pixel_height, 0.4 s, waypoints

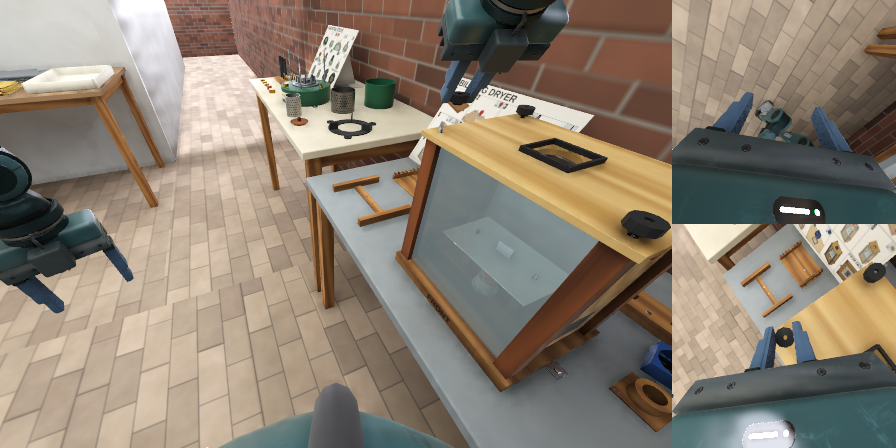R 178 101 416, 1 82 57, 100 0 -2, 24. L -390 352 262, 0 100 0, 77 0 64, 82. Base. Head 0 40. Camera 462, 0 64 77, 100 0 0

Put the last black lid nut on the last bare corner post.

R448099350500498501492 L092286110 B500500500 E500500
